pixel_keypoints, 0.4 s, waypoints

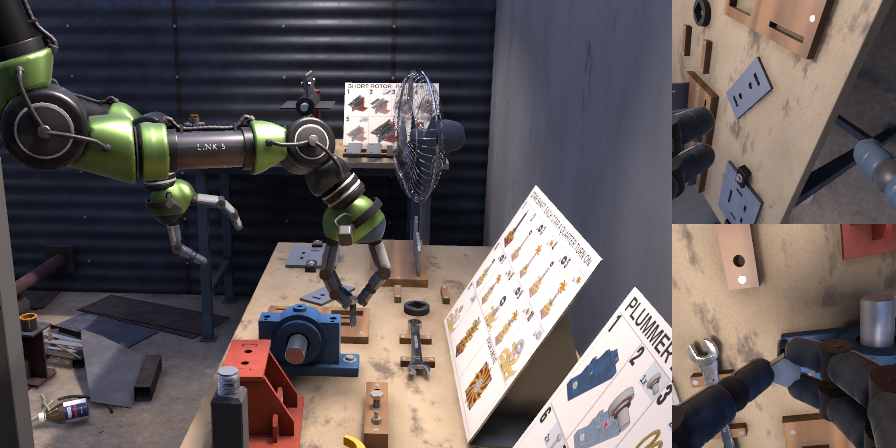R 26 107 1121, 0 97 26, -100 -2 8, 6, tips 0 -14 145, 12 10 146, -12 9 146. L -226 32 1435, 70 65 28, -69 72 5, 80, tips 0 50 145, 12 -48 146, -12 -48 146. Base. Camera 1350, 0 -96 -27

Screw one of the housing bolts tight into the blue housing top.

R498474547503584549491586543t500508497i500494497m500493497 L334461500363553500401493500t500500500i500500500m500500500 B500500500
